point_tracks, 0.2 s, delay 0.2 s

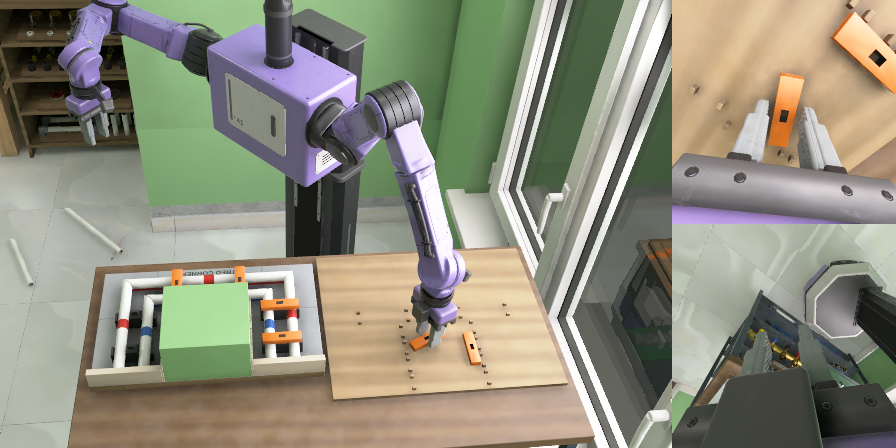R -578 -215 1851, -4 72 70, 59 -54 60, 31. L 201 239 1668, -4 72 69, 52 61 -60, 33. Base. Camera 1349, 4 -72 -69
0: (86.6, 92.2, 1.767)
1: (87.3, 138.9, 1.835)
2: (103.8, 128.8, 1.866)
10: (434.7, 296.8, 1.585)
11: (434.8, 341.5, 1.652)
12: (420.3, 324.6, 1.684)
base: (0.000, 0.000, 0.000)

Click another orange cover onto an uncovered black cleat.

0: (86.6, 92.4, 1.767)
1: (87.4, 139.0, 1.835)
2: (103.8, 128.9, 1.866)
10: (433.6, 300.1, 1.592)
11: (433.8, 344.5, 1.659)
12: (419.4, 327.6, 1.691)
